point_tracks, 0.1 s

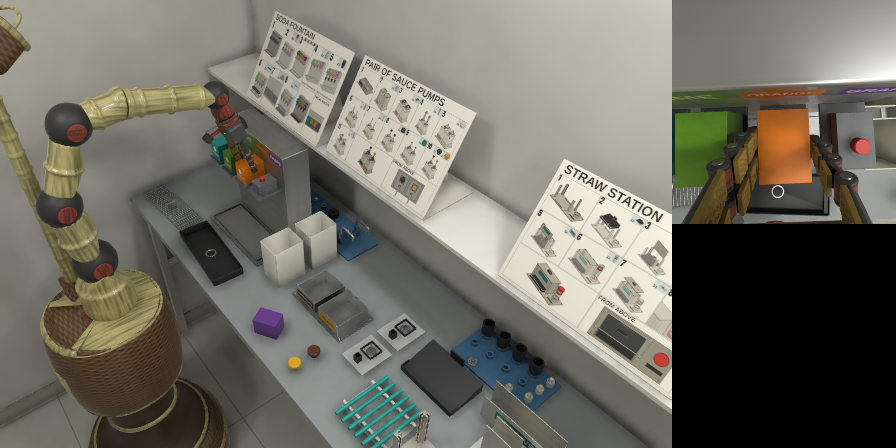R -287 -198 1874, 23 63 74, 61 50 -61, 53. Base. Camera 1398, -2 -76 -65
0: (233.6, 134.7, 1.785)
1: (241.1, 157.2, 1.896)
2: (252.6, 167.1, 1.852)
base: (0.000, 0.000, 0.000)

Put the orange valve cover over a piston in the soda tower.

0: (233.8, 135.1, 1.786)
1: (240.3, 156.9, 1.901)
2: (253.7, 168.4, 1.849)
